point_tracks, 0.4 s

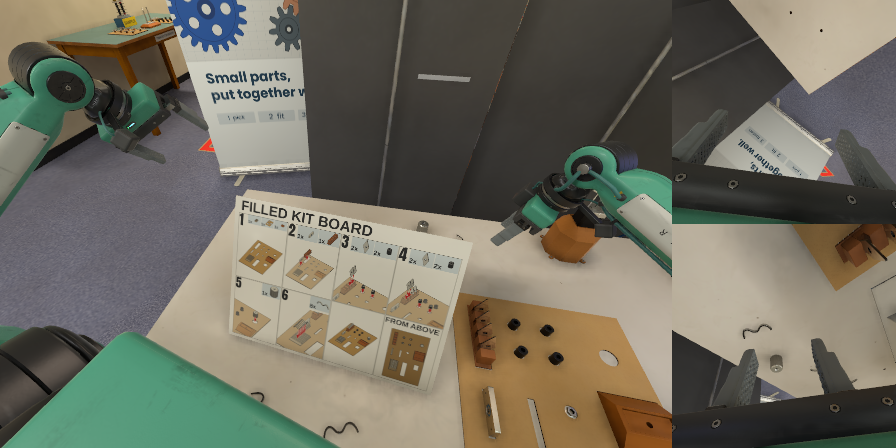R 363 16 631, -26 52 81, -66 52 -55, 55. L -317 -169 592, 33 15 93, -83 51 21, 110. Base. Camera 1386, 0 -72 -70
0: (550.5, 197.5, 0.533)
1: (508.4, 221.6, 0.651)
2: (496.6, 239.9, 0.610)
10: (118.5, 109.6, 0.480)
11: (156.0, 157.8, 0.605)
12: (202.3, 121.3, 0.578)
base: (0.000, 0.000, 0.000)

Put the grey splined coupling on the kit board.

0: (493.0, 170.4, 0.611)
1: (464.6, 196.0, 0.729)
2: (451.5, 210.9, 0.688)
10: (118.3, 109.6, 0.480)
11: (156.0, 157.9, 0.605)
12: (202.2, 121.3, 0.578)
